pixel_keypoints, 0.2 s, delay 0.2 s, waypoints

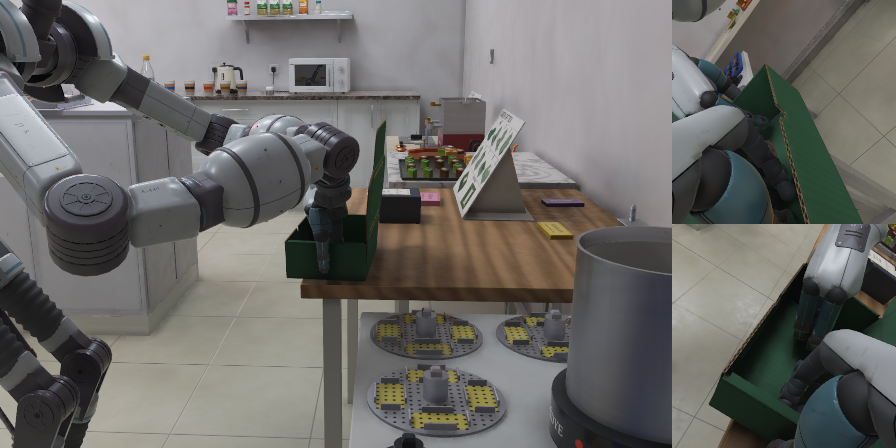R -20 77 1349, -2 100 8, 14 -8 99, 23, tips 21 36 152, 30 79 153, 6 80 152. L -13 47 1509, 29 94 18, 7 -20 98, 10, tips 20 -42 152, 29 -71 153, 6 -75 154. Base. Camera 492, -1 -97 -25

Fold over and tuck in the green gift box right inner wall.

R490437492486529489491524496t500496501i500505501m500504502 L479464504494538503494541507t502498500i501497501m500500500 B500500500
